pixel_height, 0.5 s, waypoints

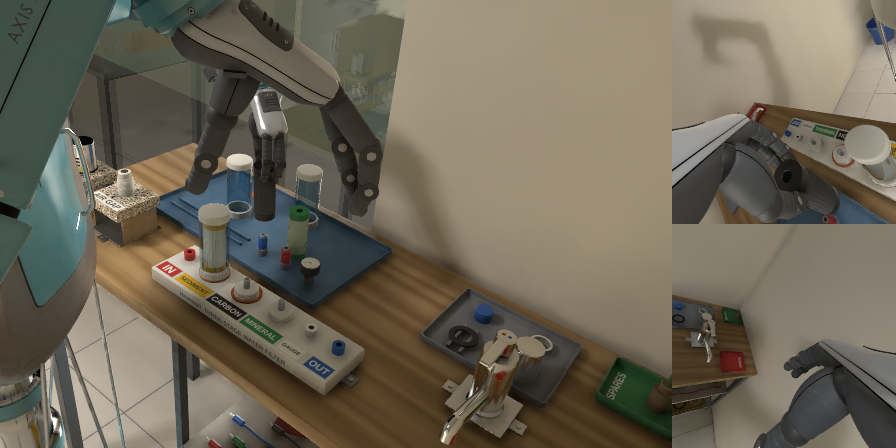R -20 227 404, 0 100 0, 100 0 2, 96, tips 15 -12 123, 21 106 124, 4 106 125. L -74 531 1006, 0 100 1, -45 0 90, 33, tips 14 -20 124, 24 -68 126, 6 -68 125. Base. Camera 771, 5 53 84, 99 -10 0

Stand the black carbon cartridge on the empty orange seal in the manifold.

R277185544 L248220185499564501485t504472492i497515496m499511496
